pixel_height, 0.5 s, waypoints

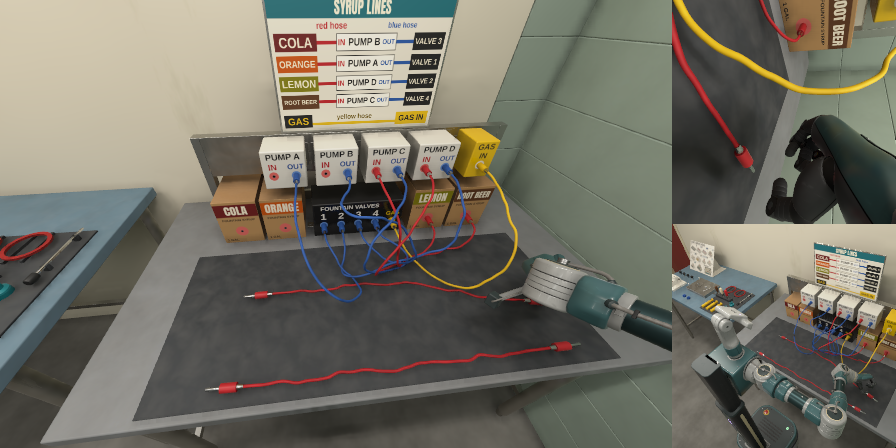R 503 496 332, 70 71 -8, 12 0 99, 17, tips 17 25 106, 17 69 108, 6 44 74, -10 40 66, -22 39 60. Base. Head -6 41. Camera 568, 0 66 75, 100 0 0

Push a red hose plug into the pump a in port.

R535300004507498499500t500500500i500500500m500500500r500500499l500500500 B500500500 E500500
